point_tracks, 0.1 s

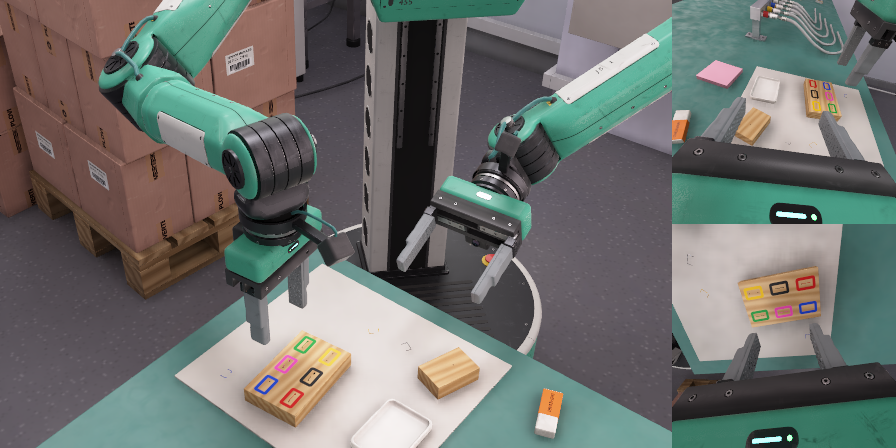R -63 100 951, 1 80 60, -56 51 -66, 59. L 123 59 990, -54 73 -41, -82 -35 46, 88. Camera 751, 0 -80 -60
0: (273.1, 227.5, 0.878)
1: (299.2, 292.8, 0.977)
2: (256.6, 333.7, 0.925)
10: (489.4, 199.0, 1.039)
11: (401.5, 256.5, 1.014)
12: (482.5, 291.5, 0.965)

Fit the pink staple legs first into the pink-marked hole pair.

0: (271.6, 196.1, 0.855)
1: (298.5, 266.0, 0.954)
2: (254.7, 306.5, 0.902)
10: (489.4, 199.0, 1.039)
11: (401.5, 256.5, 1.014)
12: (482.6, 291.4, 0.965)
